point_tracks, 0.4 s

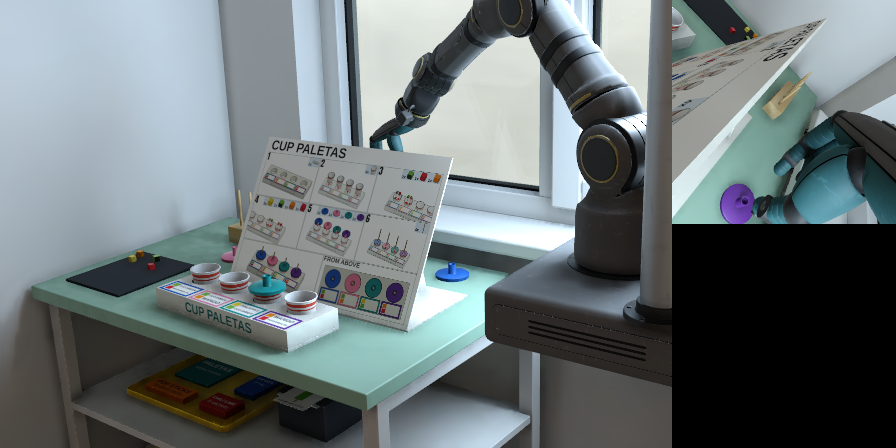R 96 -95 1802, 5 96 28, -74 -15 66, 13, tips 13 21 105, 13 57 105, 5 36 62. Base. Camera 640, -6 -96 -29
0: (383.9, 108.6, 1.768)
1: (393.5, 173.3, 1.791)
2: (379.6, 171.2, 1.813)
3: (0.013, 0.021, 0.105)
4: (0.013, 0.057, 0.105)
5: (0.005, 0.036, 0.062)
base: (0.000, 0.000, 0.000)

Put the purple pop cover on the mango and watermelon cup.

0: (384.1, 114.2, 1.818)
1: (390.5, 177.9, 1.836)
2: (377.3, 175.3, 1.861)
3: (0.013, 0.020, 0.105)
4: (0.013, 0.059, 0.105)
